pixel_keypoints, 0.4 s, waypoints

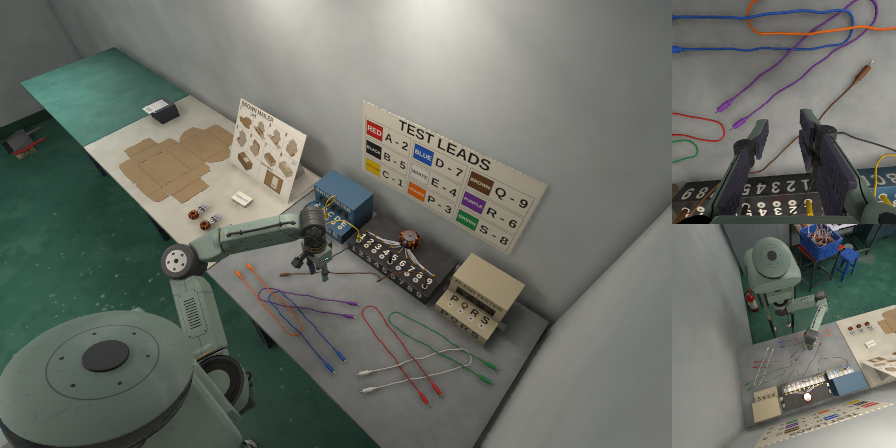R -51 154 1156, 5 64 77, -65 -56 51, 36. Base. Camera 1122, -4 -64 -77

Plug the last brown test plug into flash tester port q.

R468531516480565524464562505 B500500500
